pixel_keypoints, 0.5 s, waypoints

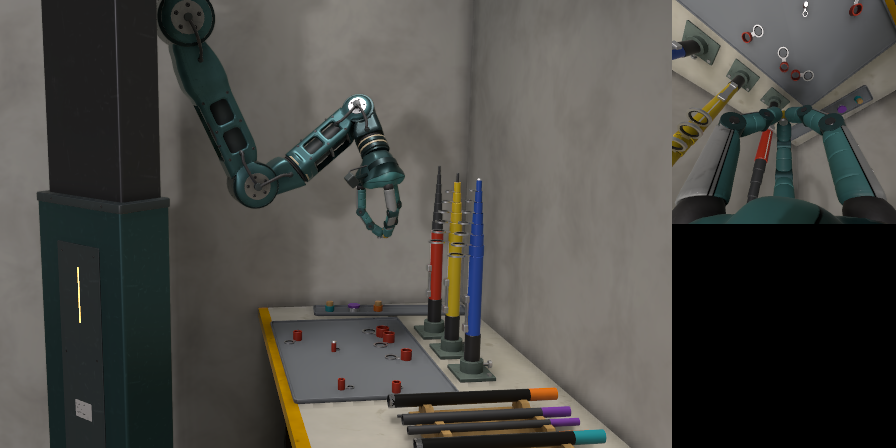R 99 10 1741, 11 97 22, -36 -17 92, 5, tips 0 -11 151, 9 5 151, -10 6 151. Base. Camera 548, 1 -99 -17

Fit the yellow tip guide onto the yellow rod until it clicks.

R588322466596414467588413462t500507497i490495495m509495495 B500500500
